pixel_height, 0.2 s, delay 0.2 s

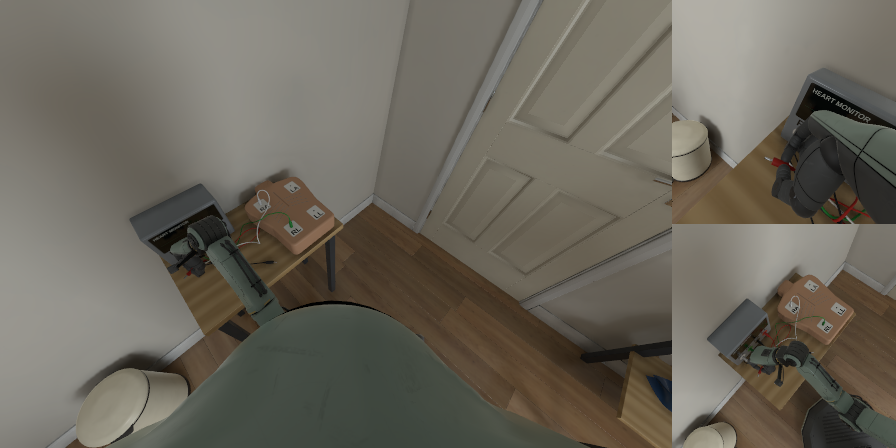R -464 680 315, -13 96 -23, -84 1 54, 0, tips 23 44 128, 25 67 131, 8 54 76, -14 52 68. Base. Camera 749, 0 80 60, 100 0 0

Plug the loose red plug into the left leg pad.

R210248122529492489500t503521488i504480487m500500500r500499500 B500500500
